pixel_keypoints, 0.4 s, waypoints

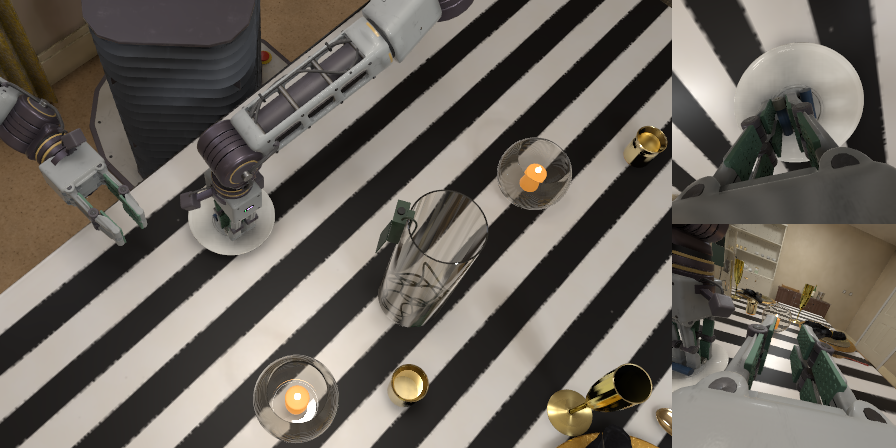R -323 -4 1095, 72 67 -20, -69 63 -37, 30. L -172 -5 1240, -9 42 90, -62 -73 28, 17. Camera 1162, 8 -41 -91

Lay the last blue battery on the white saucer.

R240419500 L397448501392481503409510500
